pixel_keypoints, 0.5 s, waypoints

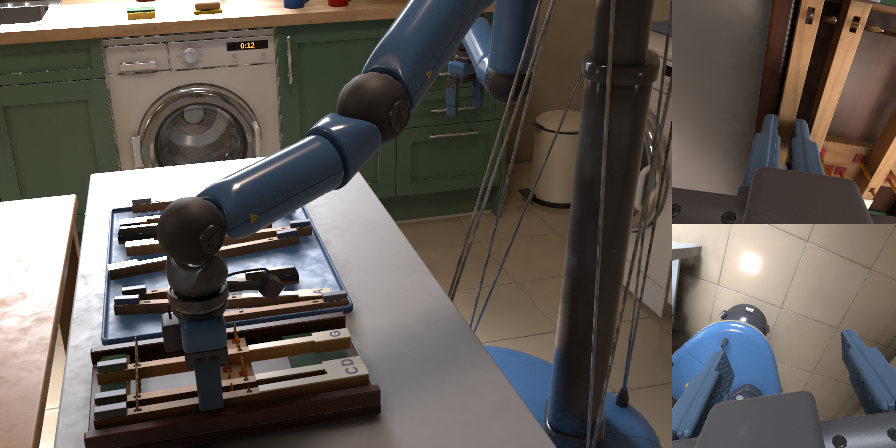R 332 -301 2050, 2 91 42, 71 -31 63, 94. L -155 209 979, 3 91 42, -23 -41 88, 12. Base. Camera 658, -2 -91 -42

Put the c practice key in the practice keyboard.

R629256500 L365629501372736507375770494 B500500500
